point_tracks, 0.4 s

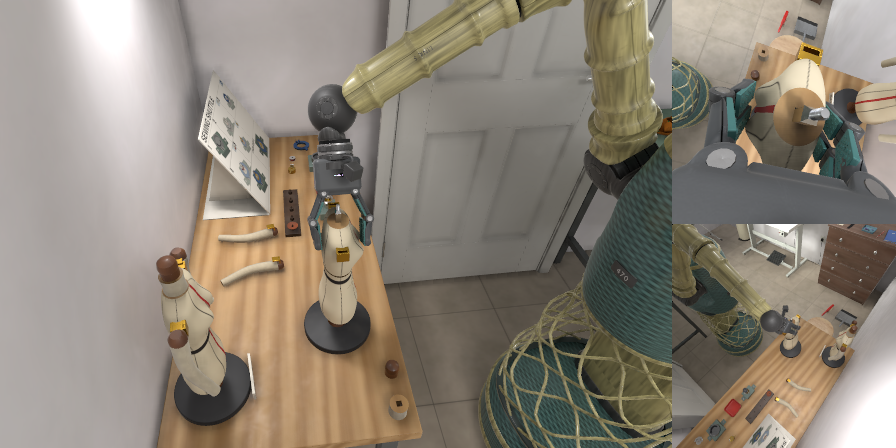R 10 27 804, 7 98 16, -99 9 -10, 76. Base. Camera 1614, 0 -74 -67
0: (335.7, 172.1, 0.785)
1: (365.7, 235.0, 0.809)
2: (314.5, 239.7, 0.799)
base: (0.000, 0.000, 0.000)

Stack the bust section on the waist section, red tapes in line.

0: (335.7, 173.6, 0.787)
1: (362.0, 236.6, 0.811)
2: (318.0, 240.6, 0.802)
